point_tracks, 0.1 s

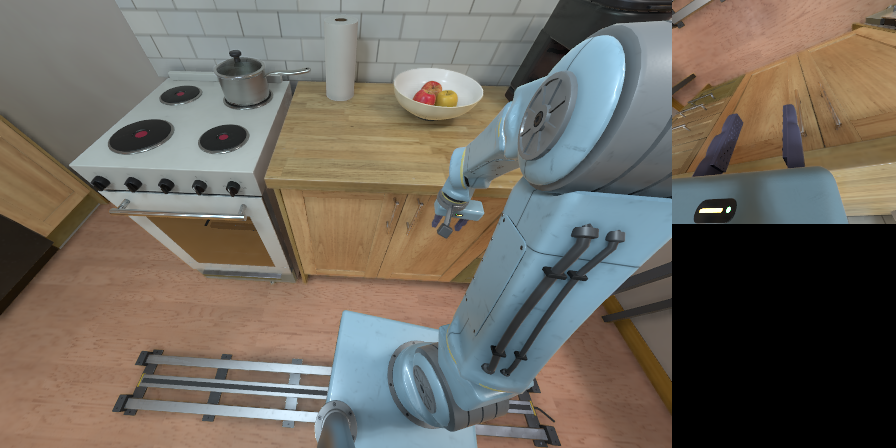R 279 -3 615, 0 58 81, -98 -16 12, 50. Base. Head 12 54. Camera 1529, 0 -58 -81
0: (455.5, 191.5, 0.518)
1: (449.6, 224.1, 0.611)
2: (423.4, 220.0, 0.619)
base: (0.000, 0.000, 0.000)
head: (0.201, 0.948)

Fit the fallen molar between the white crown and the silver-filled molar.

0: (455.6, 191.6, 0.518)
1: (449.6, 224.1, 0.611)
2: (423.5, 220.1, 0.619)
base: (-0.006, 0.043, 0.128)
head: (0.198, 0.949)
